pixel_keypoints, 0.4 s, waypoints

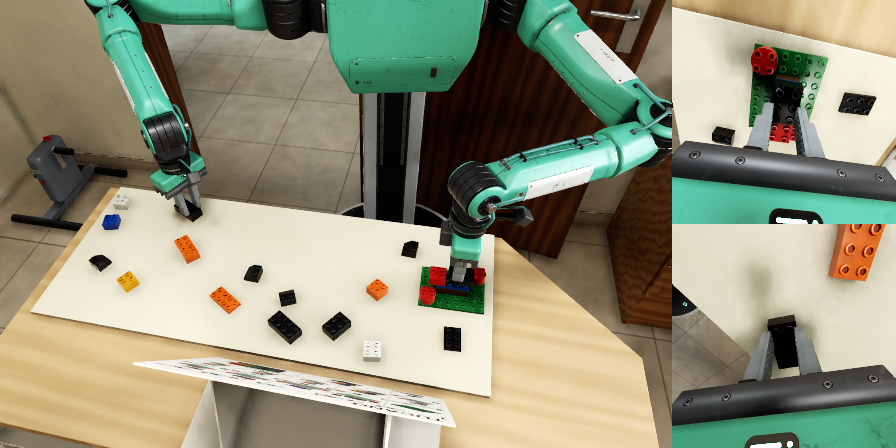R -340 -42 1200, 4 69 73, -64 58 -51, 25. L 235 85 989, 4 68 73, -20 73 -66, 25. Base. Camera 877, -5 -68 -73

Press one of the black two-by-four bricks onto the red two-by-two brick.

R340413500358468495351476505 L626505507617573514618561498 B500500500
